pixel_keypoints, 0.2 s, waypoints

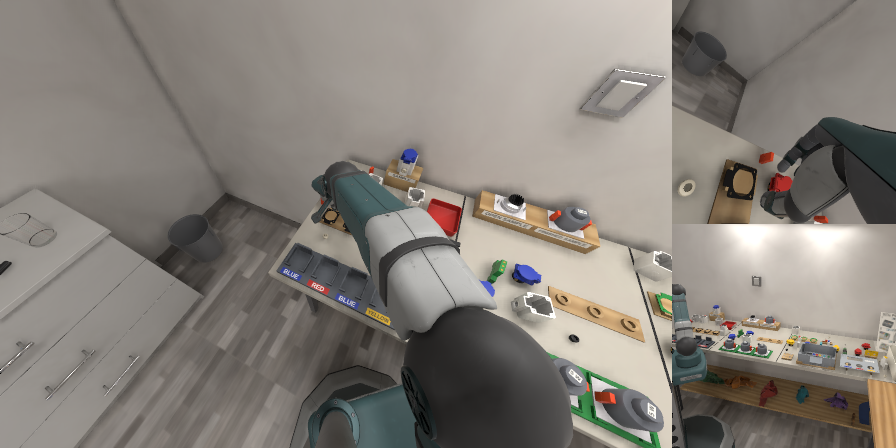R -18 -65 679, 22 43 88, -57 -67 47, 17, tips 15 24 124, 15 69 126, 7 43 74. Base. Head 76 55. Camera 633, 0 -57 -82

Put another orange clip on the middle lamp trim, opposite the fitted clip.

R480420527495460526489453520t500500500i500500500m500500500 B500500500
